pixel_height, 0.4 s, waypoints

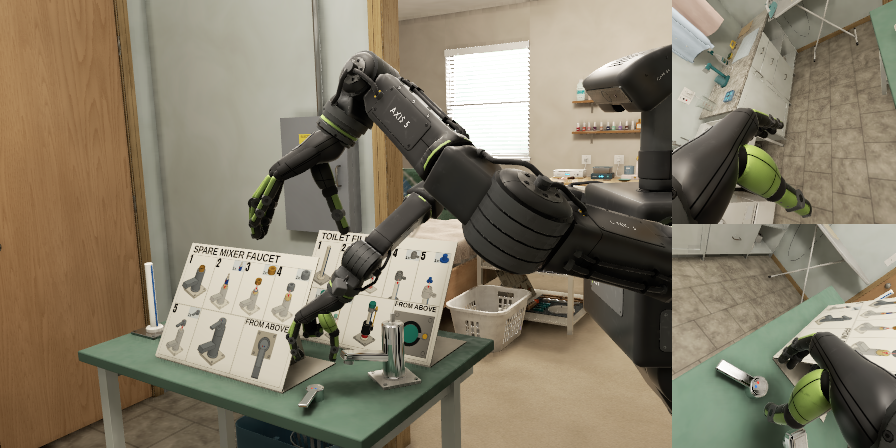R -64 476 1247, 1 100 1, -96 1 28, 56, tips 15 11 124, 24 83 126, 6 82 125, -10 40 66, -22 39 59. L -55 151 890, 0 100 0, 99 0 -10, 96, tips 15 12 123, 21 -106 124, 4 -106 125, -13 -107 122, -28 -104 102. Base. Camera 572, -1 16 99, 100 5 0

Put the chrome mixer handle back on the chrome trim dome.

R313370059499489501499t500500500i500500500m500500500l500500500 L301227421500500500500 B500500500
